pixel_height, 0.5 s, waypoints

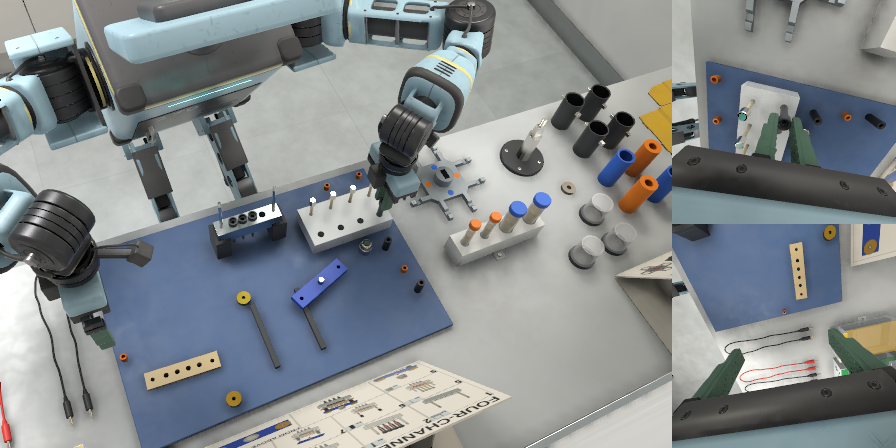R -252 823 351, 1 100 0, 41 0 -91, 110. L 204 967 662, 0 100 0, 42 0 -91, 16. Base. Camera 1066, 10 85 52, 99 -11 0

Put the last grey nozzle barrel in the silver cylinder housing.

R095303244 L378179175500500500497 B500500500
